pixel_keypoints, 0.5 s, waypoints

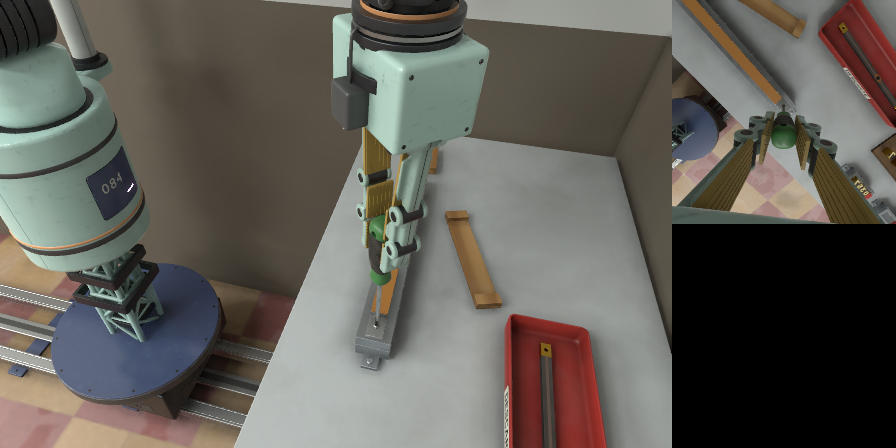R 58 18 539, 0 73 68, 43 62 -66, 32. Camera 600, -1 -73 -68

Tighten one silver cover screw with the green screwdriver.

R557397503550515484546533522
